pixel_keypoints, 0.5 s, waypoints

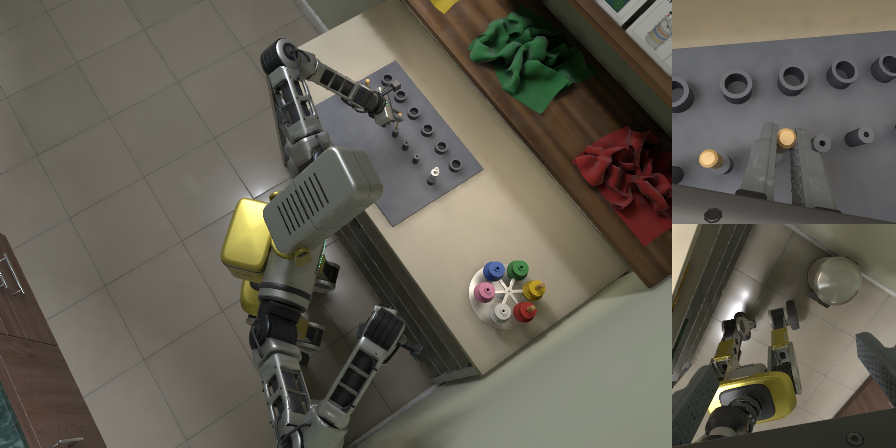R 86 258 1174, -1 32 95, -24 92 -32, 110. L 203 -350 1739, 62 13 77, 19 93 -32, 12. Base. Camera 1666, 1 -32 -95

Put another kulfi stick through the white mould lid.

R543663500 L552332453574357454574349452 B500500500
